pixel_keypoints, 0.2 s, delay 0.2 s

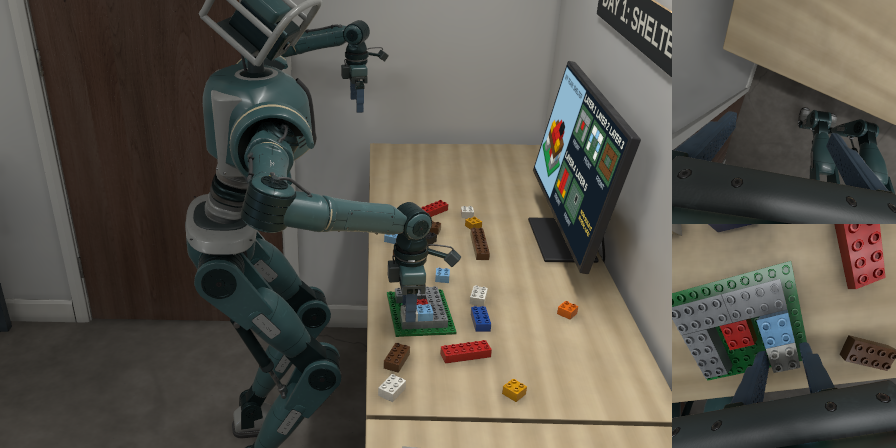R 152 179 1544, 2 88 47, 5 46 -88, 39. L 63 -369 2235, 2 88 48, 13 47 -87, 110. Base. Camera 934, -1 -88 -47

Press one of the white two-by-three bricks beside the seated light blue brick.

R573537489570600489573624489 L520259500 B500500500
